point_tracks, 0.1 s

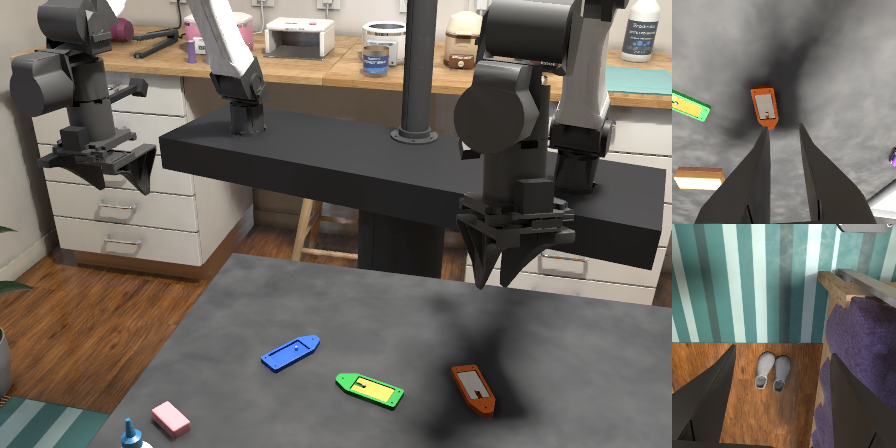R -318 -59 983, 2 90 43, 95 12 -28, 75. L 160 54 677, 2 98 22, 98 -6 17, 24. Camera 464, 0 -89 -46
0: (108.9, 105.2, 0.931)
1: (95.5, 180.7, 0.997)
2: (150.0, 186.9, 0.970)
10: (494.0, 159.5, 0.651)
11: (510.6, 273.9, 0.681)
12: (470.5, 277.2, 0.673)

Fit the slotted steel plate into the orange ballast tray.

done
